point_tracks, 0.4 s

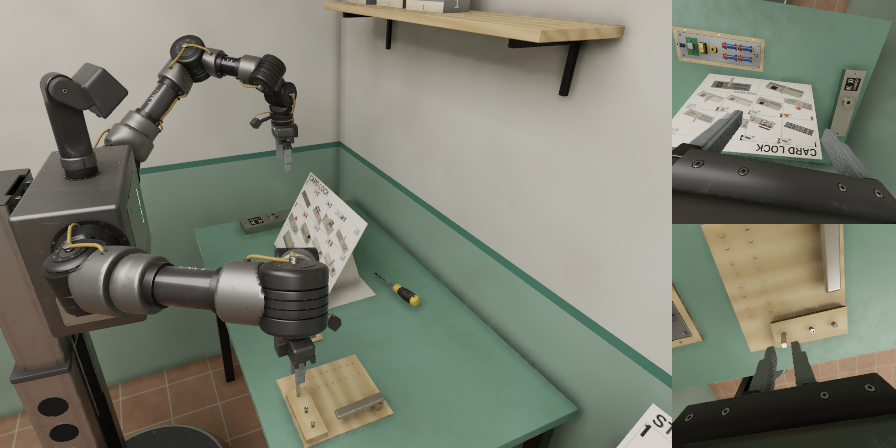R -86 334 1021, -1 88 48, 41 44 -80, 22. L -162 -196 1422, -1 88 48, -31 -46 83, 110. Base. Camera 874, 1 -88 -48
0: (294.6, 331.2, 0.964)
1: (293.4, 365.8, 1.038)
2: (299.8, 378.8, 1.004)
10: (281.0, 122.3, 1.365)
11: (278.6, 153.3, 1.476)
12: (287.6, 167.5, 1.368)
base: (0.000, 0.000, 0.000)

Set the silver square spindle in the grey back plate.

0: (295.3, 341.6, 0.978)
1: (294.1, 375.0, 1.052)
2: (300.3, 388.2, 1.019)
10: (281.1, 122.3, 1.365)
11: (278.7, 153.3, 1.477)
12: (287.7, 167.6, 1.368)
